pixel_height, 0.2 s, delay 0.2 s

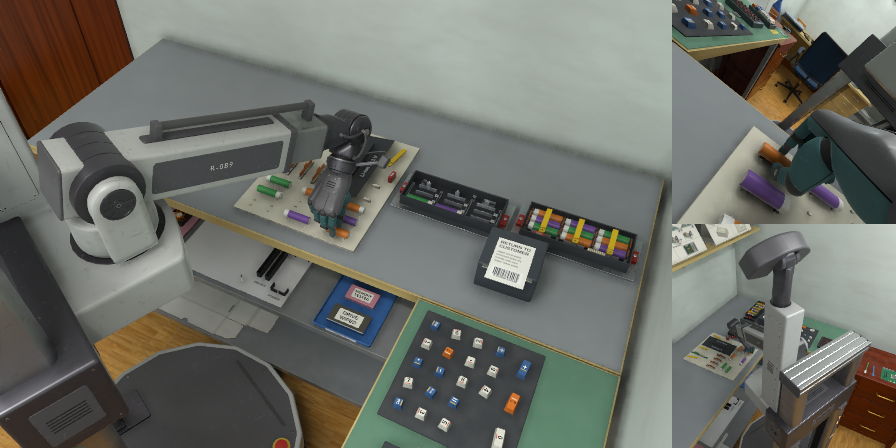R -25 1005 920, 0 100 0, -46 -1 -89, 0, tips 15 35 121, 16 63 122, 7 33 79, -8 29 71, -16 30 62. Base. Camera 1030, -2 73 68, 100 2 0

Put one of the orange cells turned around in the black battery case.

R334226030t502511496i501490497m500498493r500498494l500500496 B500500500
